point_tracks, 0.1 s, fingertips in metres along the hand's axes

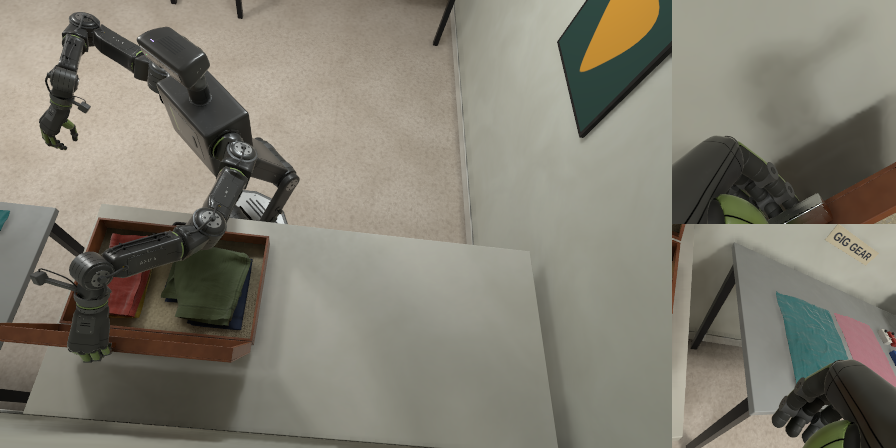R -903 -277 1388, -10 43 90, -63 67 -39, 28, tips 15 25 124, 21 68 126, 4 68 125, -12 69 121, -28 70 109. L -569 278 958, -24 47 85, 4 -87 50, 7, tips 15 -35 124, 22 -57 126, 4 -58 125, -13 -59 121, -28 -60 109. Base. Camera 1516, 10 -43 -90
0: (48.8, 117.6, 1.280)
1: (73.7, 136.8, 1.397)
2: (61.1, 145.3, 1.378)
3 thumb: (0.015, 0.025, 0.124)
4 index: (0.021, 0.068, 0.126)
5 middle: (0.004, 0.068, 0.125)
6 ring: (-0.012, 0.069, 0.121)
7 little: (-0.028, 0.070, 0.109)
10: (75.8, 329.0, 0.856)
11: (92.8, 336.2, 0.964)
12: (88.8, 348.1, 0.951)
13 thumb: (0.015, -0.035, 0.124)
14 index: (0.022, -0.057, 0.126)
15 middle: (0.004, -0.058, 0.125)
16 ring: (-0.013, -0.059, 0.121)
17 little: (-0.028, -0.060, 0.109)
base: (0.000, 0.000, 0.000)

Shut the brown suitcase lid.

0: (48.8, 117.6, 1.280)
1: (73.7, 136.9, 1.397)
2: (61.2, 145.3, 1.379)
4 index: (0.021, 0.069, 0.126)
10: (77.3, 323.0, 0.860)
11: (93.3, 333.4, 0.966)
12: (90.4, 341.9, 0.955)
13 thumb: (0.017, -0.056, 0.117)
14 index: (0.020, -0.045, 0.121)
15 middle: (0.004, -0.054, 0.123)
16 ring: (-0.013, -0.058, 0.121)
17 little: (-0.027, -0.058, 0.109)
